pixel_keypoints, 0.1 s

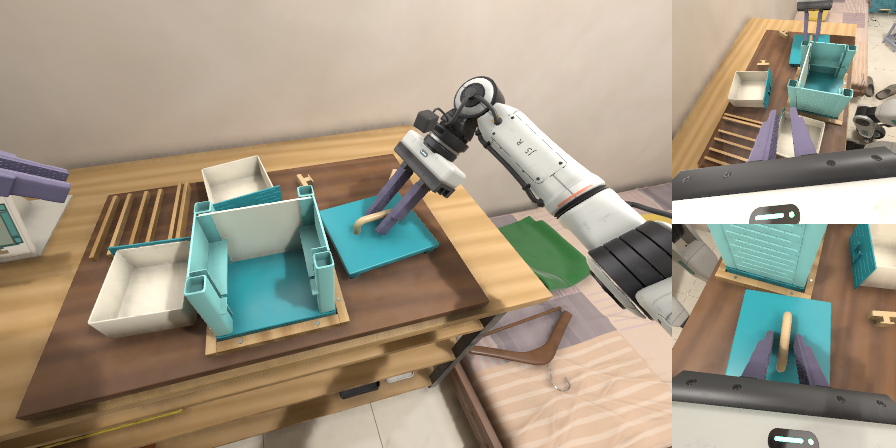R 83 -8 573, -55 70 45, -37 -69 63, 34. L -331 -47 341, 58 17 80, 59 60 -55, 20. Base. Camera 486, 0 -67 -74

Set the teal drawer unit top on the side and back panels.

R582421499543498519539487481 B500500500
